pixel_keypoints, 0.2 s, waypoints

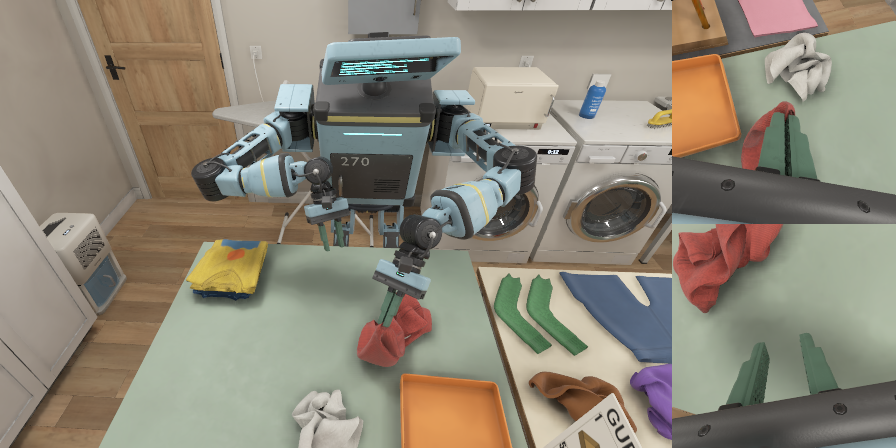R -6 57 1050, 19 96 21, -93 24 -28, 32. L 108 210 830, -37 93 1, -83 -33 46, 2. Base. Camera 869, -1 -78 -62

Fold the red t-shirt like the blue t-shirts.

R490473498506533497489540498 L573569492546639498551645500 B500500500
